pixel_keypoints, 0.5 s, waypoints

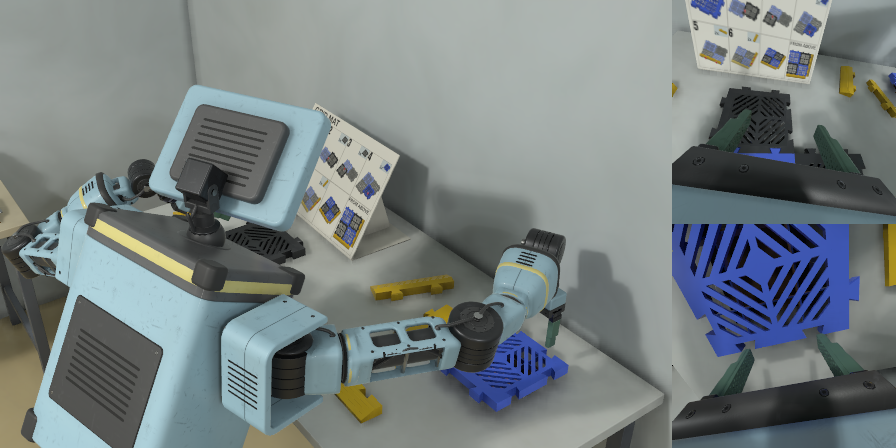R 423 225 1759, 2 85 52, -55 -43 72, 88. L -287 -43 2025, 77 30 56, 40 46 -79, 88. Base. Camera 1978, -3 -86 -51

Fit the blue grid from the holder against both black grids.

R702590499714678499678639499 L342449500
